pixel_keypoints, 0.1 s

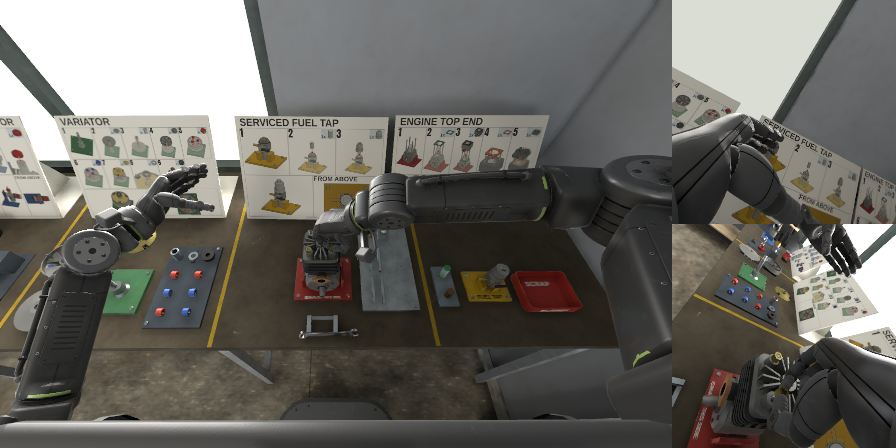R -10 50 570, 0 61 80, -91 -33 25, 1, tips 14 29 90, 15 47 92, 6 38 53, -9 35 47, -18 35 43. L -255 -72 528, 90 -17 41, 35 84 -42, 81, tips 13 10 103, 18 -89 104, 3 -89 105, -11 -90 102, -24 -88 86. Base. Head 0 53. Camera 677, 0 -60 -80

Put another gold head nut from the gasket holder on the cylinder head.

R493482507498538507491533505t500507498i501494496m500500500r500500500l501499501 L296455500373475500366415500 B500500500
